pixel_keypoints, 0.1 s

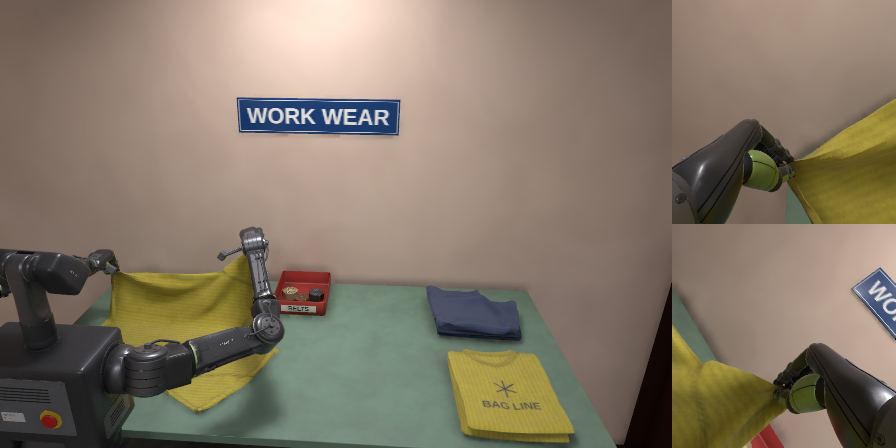R -295 90 1711, 5 52 85, -36 -79 50, 0, tips 15 38 125, 22 52 126, 3 50 126, -12 47 122, -28 49 110. L -785 164 1738, 4 55 83, -4 84 -55, 0, tips 15 -36 125, 21 -52 126, 1 -50 127, -13 -47 122, -27 -49 110. Base. Camera 994, 0 -93 -37

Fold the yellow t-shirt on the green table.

R409513510417543507416536508t504534483i497480491m502490494l500501500 L268545516282575513284568514t504466484i498520491m503511494r500499500l500500500 B500500500
